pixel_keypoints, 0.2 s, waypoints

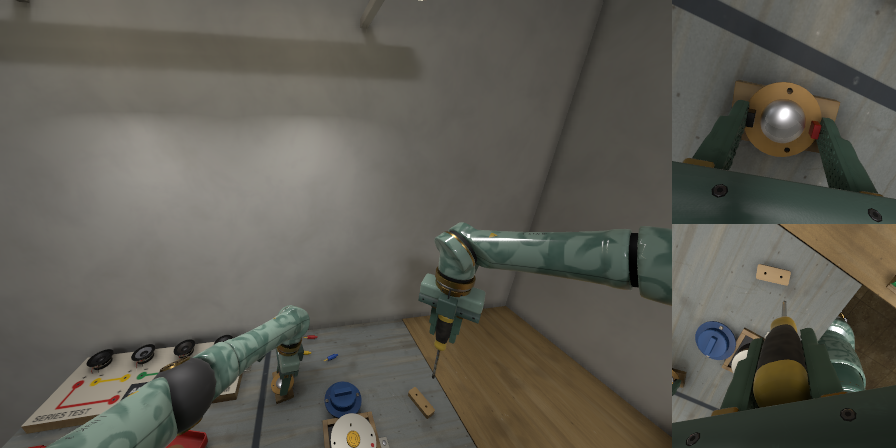R 235 237 492, 2 93 37, 81 20 -55, 29. L -159 457 660, -20 94 28, -36 -34 87, 58. Base. Camera 688, 0 -94 -35

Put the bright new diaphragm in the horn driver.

R615592499601655484610662516 L451679495444712490448744501 B500500500
